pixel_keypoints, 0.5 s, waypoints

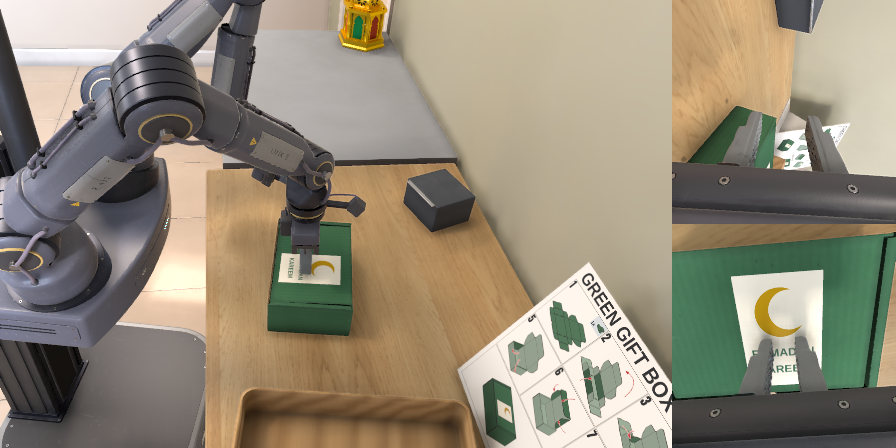R -56 72 1061, -4 76 65, 0 65 -76, 20. L -54 -93 1219, 87 50 -2, 39 -70 -61, 40. Base. Camera 842, 9 -75 -65

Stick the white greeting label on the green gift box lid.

R454491507455553507454575507 L425393499478418499468449499 B500500500
